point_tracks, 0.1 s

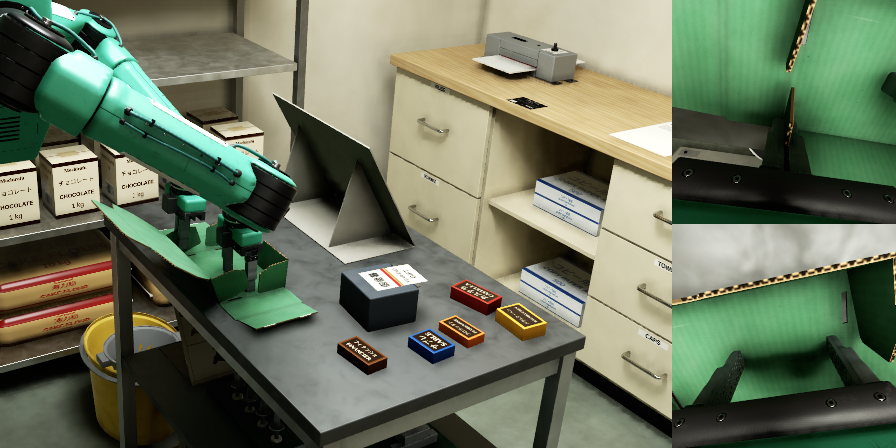R -202 106 1910, -6 91 42, 53 38 -75, 90. L -334 41 1982, -14 92 36, 55 38 -75, 2. Base. Camera 1763, 6 -91 -42
0: (238.6, 221.8, 1.860)
1: (225.9, 263.2, 1.952)
2: (250.1, 285.9, 1.868)
10: (184.5, 190.0, 1.938)
11: (181.9, 244.1, 1.973)
12: (177.5, 240.1, 1.990)
base: (0.000, 0.000, 0.000)

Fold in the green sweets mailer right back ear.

0: (238.7, 229.6, 1.866)
1: (226.0, 270.3, 1.958)
2: (250.1, 293.5, 1.875)
10: (194.7, 192.2, 1.951)
11: (184.3, 245.9, 1.978)
12: (180.3, 242.2, 1.992)
